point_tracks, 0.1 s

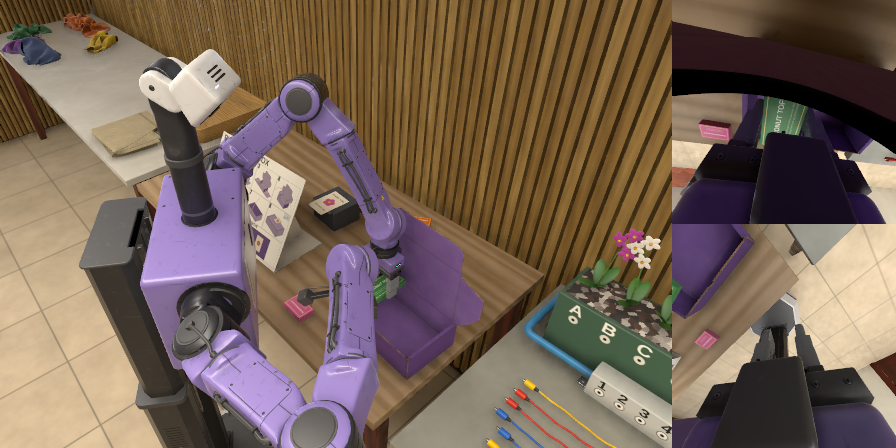R 34 238 992, 3 78 63, 14 62 -77, 32. L 120 159 1271, 3 77 63, 63 48 -61, 55. Base. Camera 1043, -3 -78 -63
0: (351.5, 300.6, 0.917)
1: (350.0, 331.0, 1.012)
2: (354.4, 351.6, 0.972)
10: (383.3, 250.3, 1.195)
11: (391.8, 292.8, 1.249)
12: (371.8, 276.9, 1.294)
base: (0.000, 0.000, 0.000)

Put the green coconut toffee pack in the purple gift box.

0: (351.0, 300.4, 0.917)
1: (349.6, 330.8, 1.012)
2: (354.0, 351.4, 0.972)
10: (386.8, 252.2, 1.191)
11: (394.6, 294.4, 1.245)
12: (376.3, 279.5, 1.288)
base: (0.000, 0.000, -0.001)
